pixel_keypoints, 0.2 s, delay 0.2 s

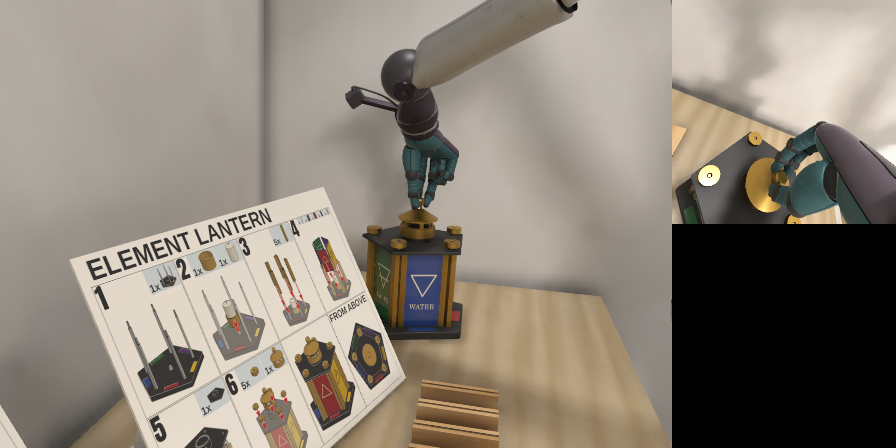R 142 -41 1076, -3 96 26, 51 -21 83, 9, tips 15 31 125, 24 55 125, 6 56 125, -10 43 56, -22 41 51. Base. Camera 1255, 3 -96 -26

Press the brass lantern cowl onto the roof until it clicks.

R587354500576464490588456509t500490499i499515500m500514500r500498506l500498504 B500500500
